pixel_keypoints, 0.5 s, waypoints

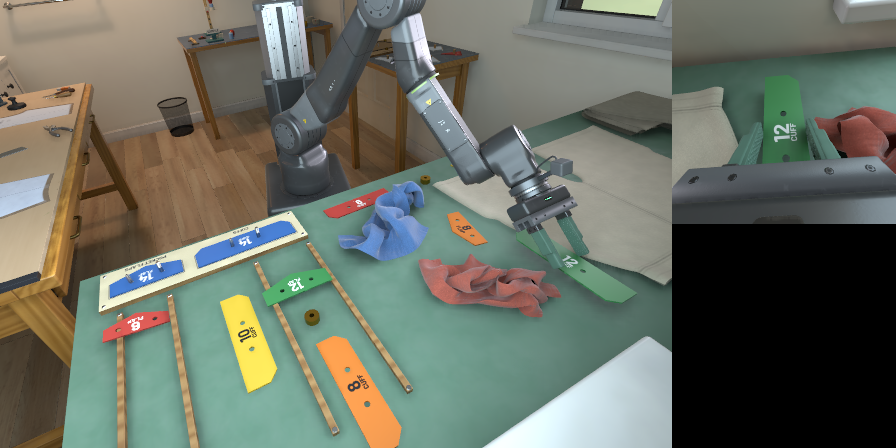R 421 57 652, 40 89 -20, -89 33 -31, 54. Base. Camera 1302, -8 -79 -61

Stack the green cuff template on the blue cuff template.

R697431472742513465715530472
